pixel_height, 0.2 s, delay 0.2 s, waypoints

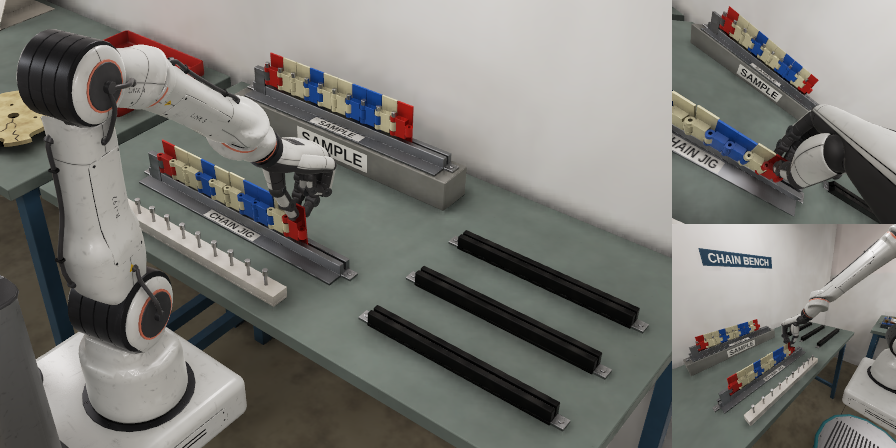R -88 993 1390, 4 100 5, 66 -6 75, 0, tips 21 56 176, 34 77 178, 8 77 178, -14 61 79, -31 59 72. Base. Camera 1097, -1 60 80, 100 2 0

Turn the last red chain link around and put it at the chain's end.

R295206108500500500504t500497500i500503500m500503500r500500500l501500500 B500500501
